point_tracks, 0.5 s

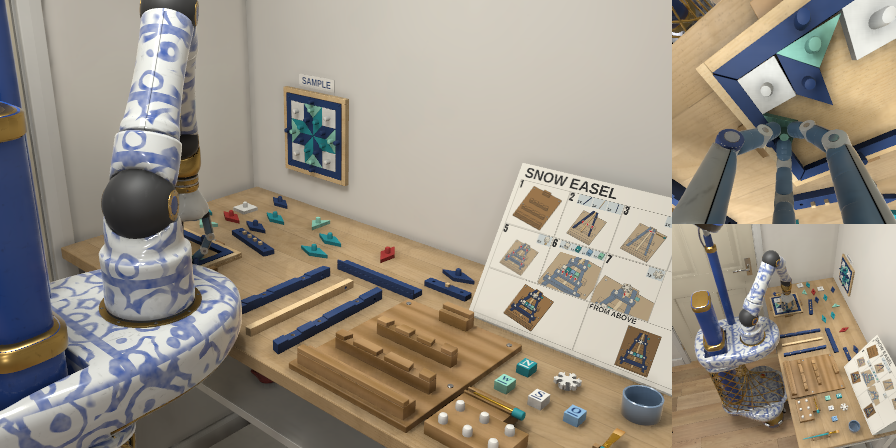R -309 66 1620, 0 93 38, 25 -37 90, 11, tips 0 -13 146, 12 6 146, -12 7 146. Base. Camera 696, 0 -93 -37
0: (184.6, 201.0, 1.574)
1: (185.9, 257.0, 1.606)
2: (192.0, 251.1, 1.634)
3: (0.000, -0.013, 0.146)
4: (0.012, 0.006, 0.146)
5: (-0.012, 0.007, 0.146)
base: (0.000, 0.000, 0.000)

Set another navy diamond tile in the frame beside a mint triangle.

0: (195.5, 181.5, 1.555)
1: (193.6, 240.5, 1.578)
2: (204.4, 231.1, 1.624)
3: (0.000, -0.024, 0.146)
4: (0.021, 0.012, 0.147)
5: (-0.020, 0.012, 0.146)
